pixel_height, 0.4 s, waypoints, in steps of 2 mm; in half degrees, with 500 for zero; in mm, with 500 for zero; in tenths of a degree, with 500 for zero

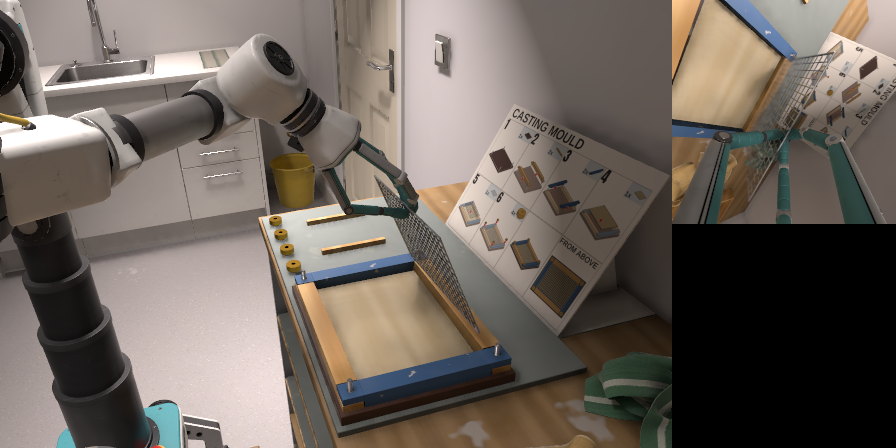R 86 367 737, 65 74 17, 71 -67 21, 0, tips 0 -10 197, 4 2 199, -4 2 199. Base. Camera 1459, -3 47 88, 100 6 0

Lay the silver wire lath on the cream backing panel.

R403229528504502501506t500509498i485491493m515491493 B500500500
